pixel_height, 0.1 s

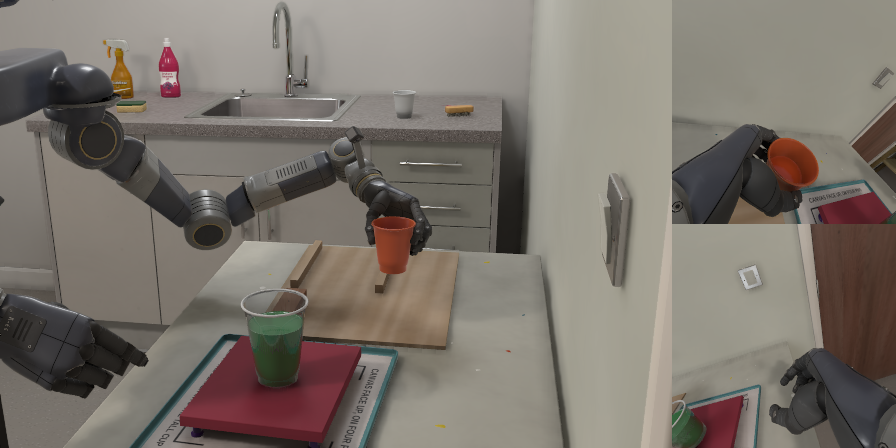R -233 403 792, 48 62 62, 79 0 -61, 18, tips 15 24 124, 15 70 125, 7 44 74, -10 40 66, -22 39 59. L 90 474 1342, -18 50 -85, -98 0 21, 55, tips 15 -12 124, 21 -83 125, 4 -82 125, -13 -78 121, -28 -80 109. Base. Camera 646, -1 31 95, 100 2 0

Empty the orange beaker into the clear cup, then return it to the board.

R122352244t500500500i500500501m500500500r500500500l500500500 L385239184500515500485t501484498i500509499m500506499r500501500l500500500 B500500500
